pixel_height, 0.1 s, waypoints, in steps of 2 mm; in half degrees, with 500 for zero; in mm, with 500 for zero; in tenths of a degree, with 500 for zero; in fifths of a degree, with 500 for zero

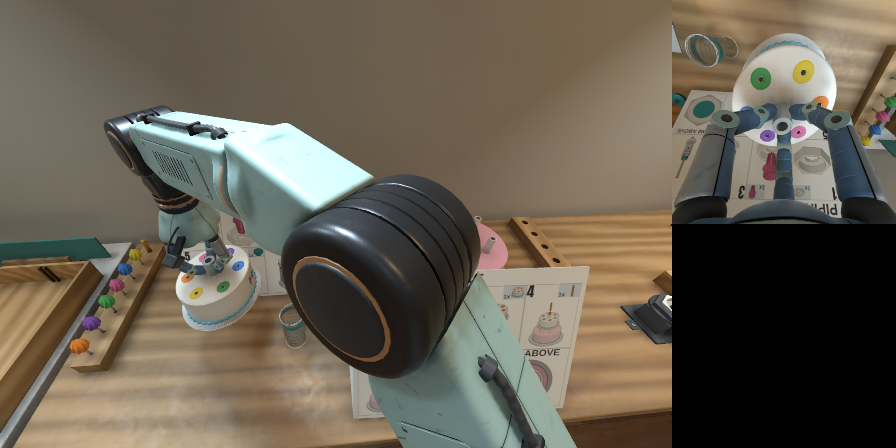R -243 411 335, -1 100 0, -93 -1 36, 16, tips 0 -18 146, 13 7 146, -13 7 145. Base. Head -6 42. Camera 1445, 0 67 74, 100 0 0

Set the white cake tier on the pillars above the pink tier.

R243240533500535500486t500510495i491493494m507493495 B500500500
